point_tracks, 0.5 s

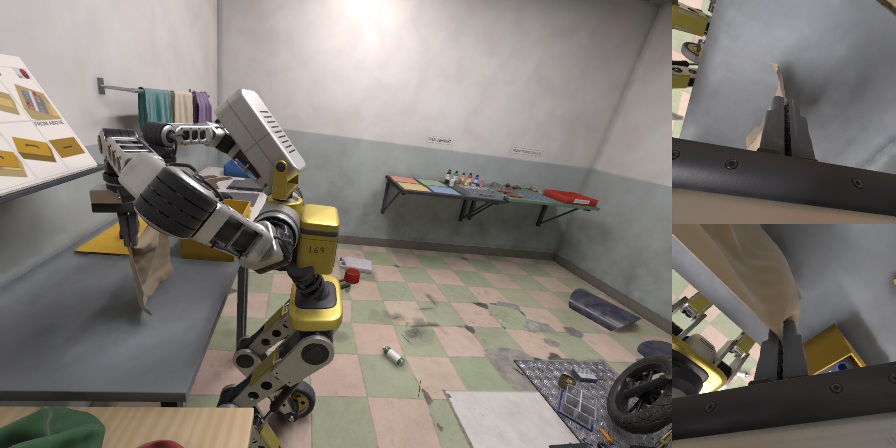R -484 -40 871, -13 93 35, -92 -24 30, 2. L -456 36 682, -13 93 35, -92 2 -39, 2. Base. Camera 1400, 13 -93 -35
0: (161.5, 167.1, 0.829)
1: (167.5, 209.8, 0.868)
2: (161.7, 208.1, 0.874)
10: (124.0, 186.9, 0.640)
11: (124.0, 239.3, 0.678)
12: (135.9, 238.9, 0.687)
base: (0.000, 0.000, 0.000)

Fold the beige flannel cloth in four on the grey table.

0: (154.7, 180.2, 0.838)
1: (160.1, 221.9, 0.876)
2: (155.5, 220.1, 0.884)
10: (115.4, 204.6, 0.651)
11: (115.7, 255.3, 0.689)
12: (127.8, 254.7, 0.697)
base: (0.000, 0.000, -0.001)
